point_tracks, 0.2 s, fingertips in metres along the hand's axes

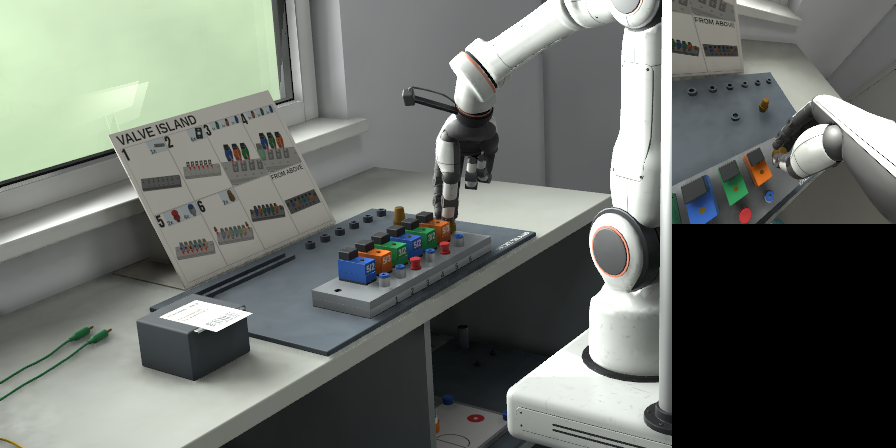R 199 -25 2004, -8 98 18, 3 -18 98, 8, tips 21 50 177, 33 75 177, 9 83 178, -15 61 79, -31 59 72. Base. Camera 656, -8 -95 -29
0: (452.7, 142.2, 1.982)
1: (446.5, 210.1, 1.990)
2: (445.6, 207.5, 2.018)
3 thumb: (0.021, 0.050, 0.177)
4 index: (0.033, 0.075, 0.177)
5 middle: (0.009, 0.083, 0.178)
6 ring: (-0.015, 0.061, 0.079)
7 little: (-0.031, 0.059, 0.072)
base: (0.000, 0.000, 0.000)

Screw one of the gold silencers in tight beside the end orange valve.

0: (452.3, 143.0, 1.983)
1: (445.4, 210.4, 1.995)
2: (447.6, 208.9, 2.014)
3 thumb: (0.022, 0.065, 0.172)
4 index: (0.032, 0.071, 0.176)
5 middle: (0.008, 0.072, 0.175)
6 ring: (-0.015, 0.062, 0.079)
7 little: (-0.030, 0.059, 0.072)
